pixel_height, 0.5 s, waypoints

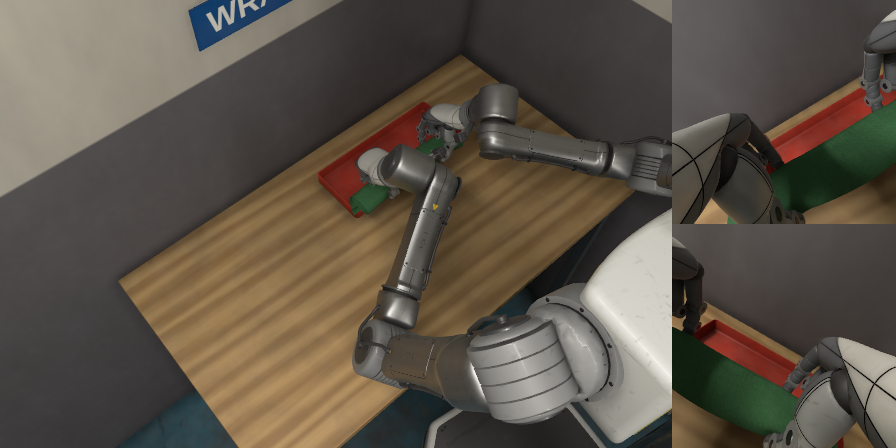R 190 1143 916, -11 99 -9, -63 0 77, 30, tips 13 18 134, 17 79 136, 7 48 67, -12 47 60. L 74 1144 821, 11 99 8, 63 -1 -78, 30, tips 13 -17 134, 15 -78 135, 7 -48 68, -11 -47 60. Base. Camera 1269, -2 85 53, 100 3 0

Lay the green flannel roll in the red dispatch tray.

R436127124501500500485t503532492i504469491m500500500r500500500 L388160124501498500485t503467492i505531490m500500500r500500500 B500500500
